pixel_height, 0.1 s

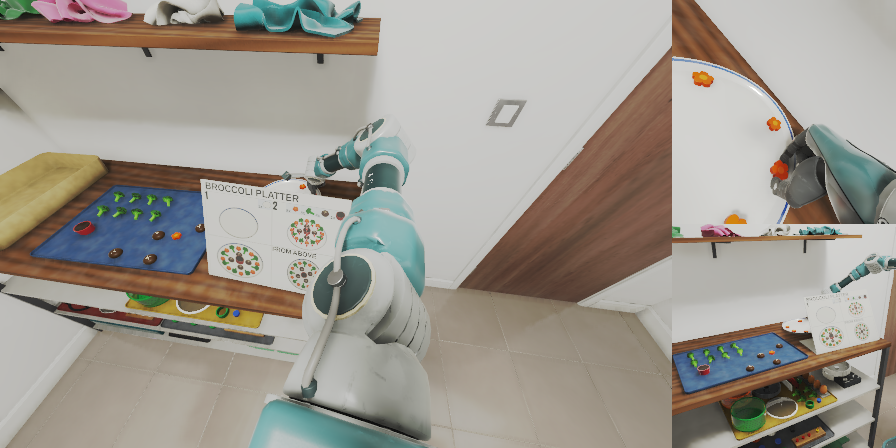R -94 619 719, 1 100 1, -17 -1 99, 13, tips 15 28 124, 16 66 125, 7 44 64, -10 42 57, -21 41 52. Base. Head -76 48. Camera 641, 0 75 67, 100 0 0

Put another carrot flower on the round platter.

R313194020500500500498t499500500i499500500m500501499r500501499l500500499 B500500500
